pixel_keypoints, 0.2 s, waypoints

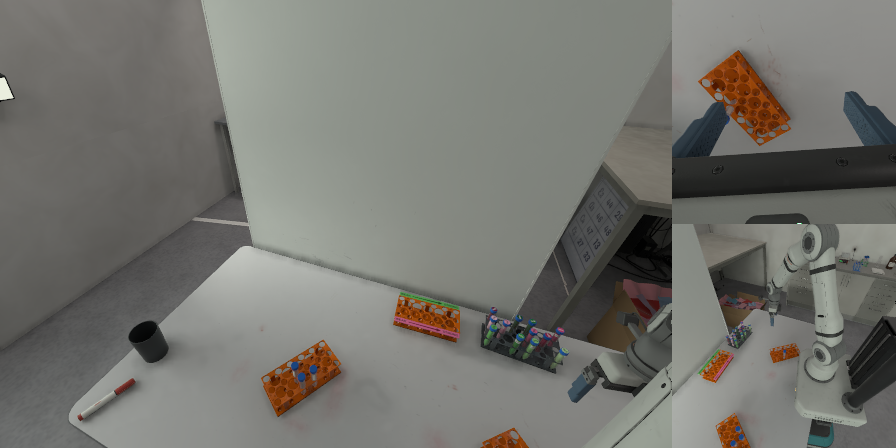R 536 347 567, 0 82 57, 98 10 -14, 110. Base. Camera 872, 0 -82 -57

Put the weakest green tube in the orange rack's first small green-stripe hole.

R802703531742746520791757535 B501500500
